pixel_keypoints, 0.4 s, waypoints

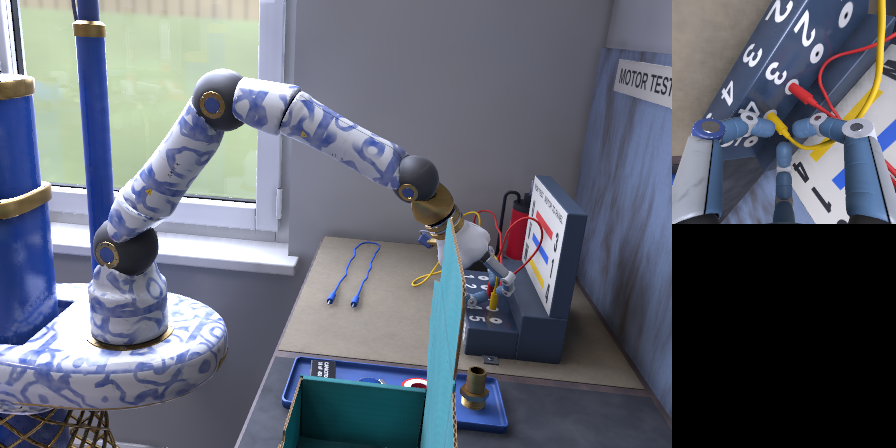R 268 116 1038, 58 73 35, 81 -57 -14, 22, tips 0 -20 133, 16 9 132, -16 9 132. Base. Camera 496, 6 -95 -31

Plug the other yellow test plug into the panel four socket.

R615519497640608497663585496t500500500i503503501m499501500 B500500500
